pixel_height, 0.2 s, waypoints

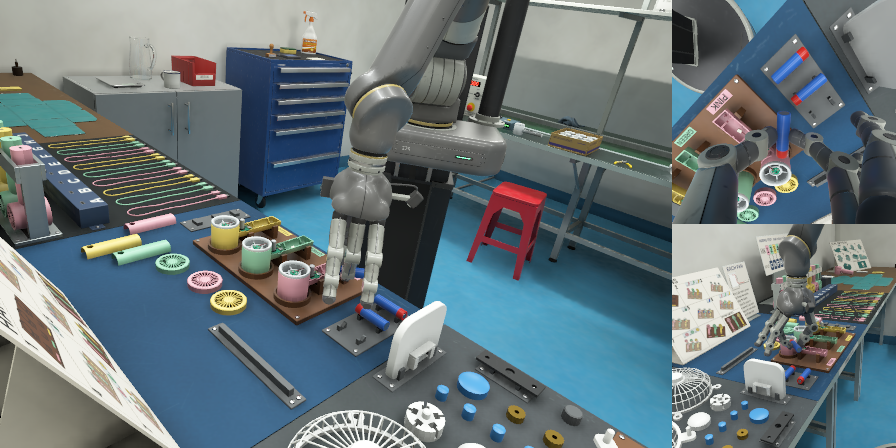R 71 413 726, -4 100 -5, 1 -5 -100, 12, tips 0 -20 175, 30 95 176, 0 15 177, -30 108 171. Base. Camera 502, 5 42 91, 99 -12 0

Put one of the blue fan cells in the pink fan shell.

R342257089501468504488t500510496i500500500m500486494r500496502 B500500500
